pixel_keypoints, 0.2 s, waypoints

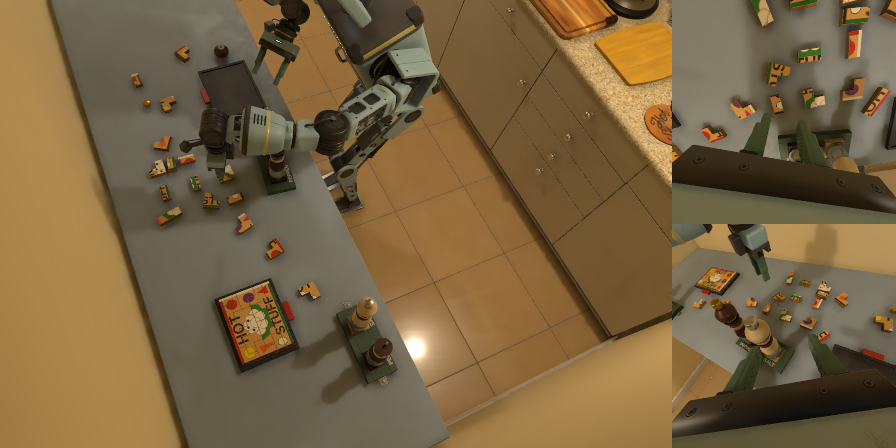R -214 -454 1591, -45 85 25, -86 -50 13, 65. L -340 -164 1538, -10 43 90, 2 -90 44, 36. Base. Camera 1514, 10 -43 -90

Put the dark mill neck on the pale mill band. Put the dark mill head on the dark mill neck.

R446221500441286500418267500 L381381500386403500384427500 B514469430
